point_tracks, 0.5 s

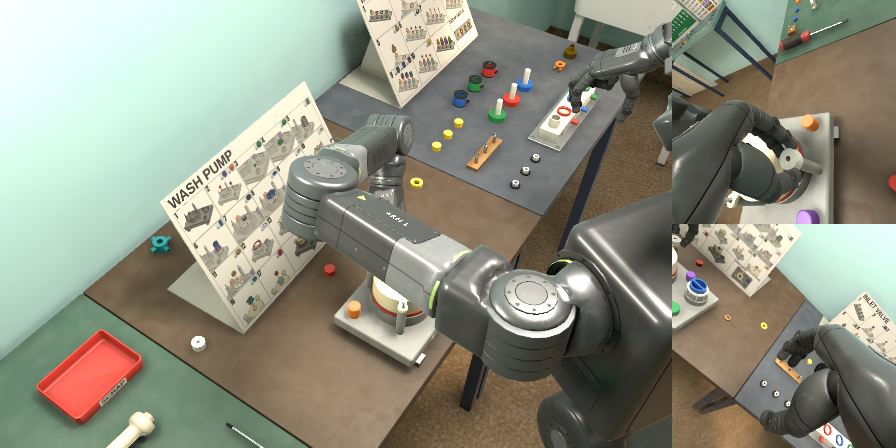R 474 -206 1284, -1 69 72, -90 -32 29, 62, tips 15 9 124, 24 85 126, 6 85 125, -10 40 66, -22 39 60. L 68 56 1300, 0 69 72, 9 -72 69, 19, tips 16 -28 124, 25 -63 127, 6 -62 127, -11 -43 56, -22 -42 51. Base. Camera 1927, 1 -69 -72
0: (618.1, 50.9, 1.198)
1: (621.6, 114.8, 1.272)
2: (575.7, 102.5, 1.296)
3: (0.015, 0.009, 0.124)
4: (0.024, 0.085, 0.126)
5: (0.006, 0.085, 0.125)
6: (-0.010, 0.040, 0.066)
7: (-0.022, 0.039, 0.060)
10: (374.8, 206.8, 1.214)
11: (372.9, 245.7, 1.313)
12: (371.8, 261.7, 1.287)
13: (0.016, -0.028, 0.124)
14: (0.025, -0.063, 0.127)
15: (0.006, -0.062, 0.127)
16: (-0.011, -0.043, 0.056)
17: (-0.022, -0.042, 0.051)
base: (0.000, 0.000, 0.000)

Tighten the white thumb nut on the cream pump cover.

0: (617.3, 50.6, 1.198)
1: (620.8, 114.6, 1.273)
2: (575.0, 102.3, 1.297)
3: (0.015, 0.008, 0.124)
6: (-0.010, 0.041, 0.065)
7: (-0.021, 0.039, 0.059)
10: (374.5, 206.2, 1.215)
11: (359.0, 244.8, 1.315)
12: (383.6, 260.6, 1.289)
13: (0.016, -0.020, 0.124)
14: (0.024, -0.074, 0.125)
15: (0.007, -0.073, 0.125)
16: (-0.010, -0.041, 0.059)
17: (-0.021, -0.040, 0.054)
